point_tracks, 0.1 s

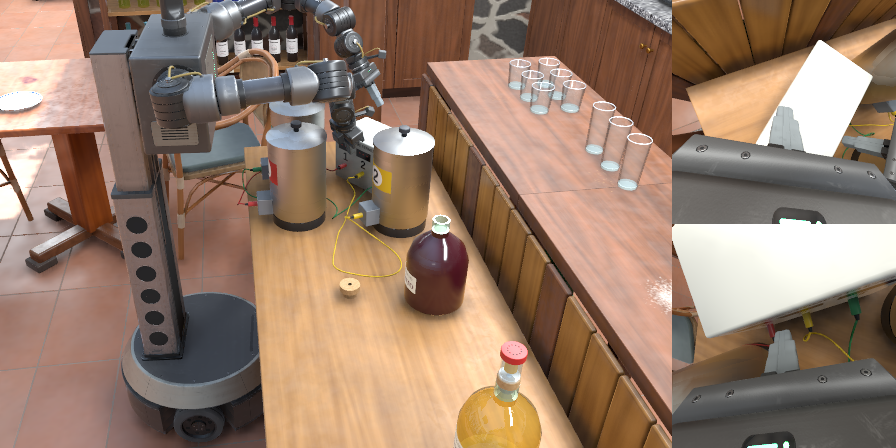R 47 -236 2194, 15 52 84, 62 61 -49, 0. L 141 -398 2260, 49 83 27, -43 50 -75, 0. Base. Camera 1180, 0 -83 -56
0: (344.7, 124.4, 2.093)
1: (347.9, 146.7, 2.199)
2: (351.9, 150.2, 2.189)
10: (360.6, 68.5, 2.228)
11: (377.0, 102.3, 2.252)
12: (379.4, 100.1, 2.268)
base: (0.000, 0.000, 0.000)

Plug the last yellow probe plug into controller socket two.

0: (345.3, 120.9, 2.097)
1: (344.3, 141.7, 2.207)
2: (348.1, 145.8, 2.199)
10: (361.2, 68.5, 2.228)
11: (377.5, 102.3, 2.252)
12: (379.9, 100.1, 2.267)
